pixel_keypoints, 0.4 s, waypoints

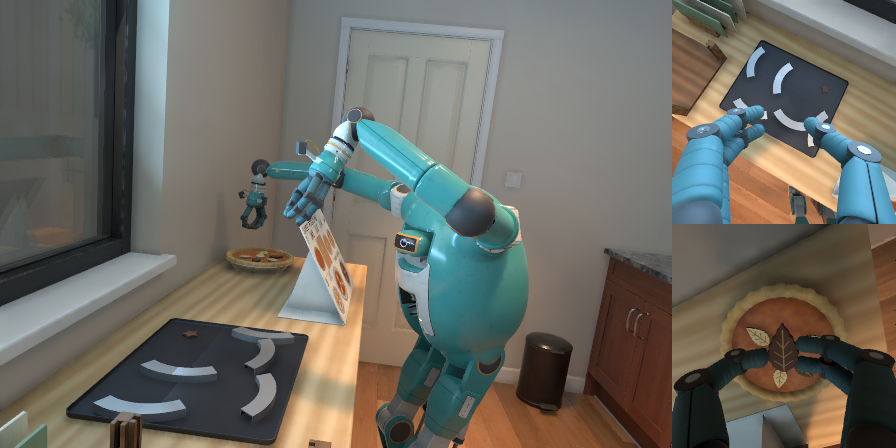R -326 17 1812, -19 96 19, 43 -9 90, 26, tips 0 -24 129, 12 20 130, -12 20 130. L -89 -23 981, -59 81 -7, -36 -18 92, 44, tips 0 31 146, 12 -30 146, -12 -30 146. Base. Camera 496, 10 -98 -17

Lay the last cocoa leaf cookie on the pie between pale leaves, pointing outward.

R416487515411533520417531511t500503499i500498499m500497499 L490414500453478503461486497t500500500i500500500m500500500 B500500500
